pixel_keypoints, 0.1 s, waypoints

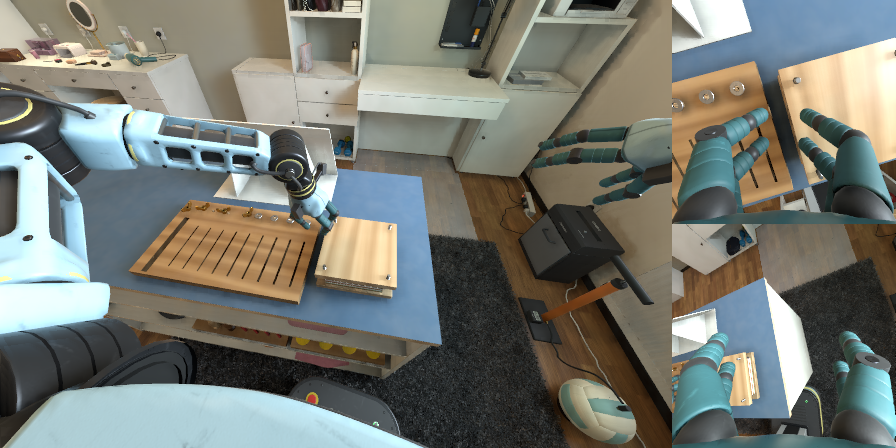R 416 -90 389, -11 9 99, 87 48 5, 112, tips 19 -66 131, 19 66 131, -19 66 131, -19 -66 131. L -45 -4 568, 17 50 85, 90 28 -34, 32, tips 18 24 131, 19 -24 131, -19 -25 131, -19 25 131. Base. Head 17 50. Camera 1331, 0 -65 -76

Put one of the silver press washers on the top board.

R851375502707394500768450502t500501501i500500500m500500500r500500500 L457450551481491549469483544t500493498i500511497m500511497r500490497 B500500500 E499500
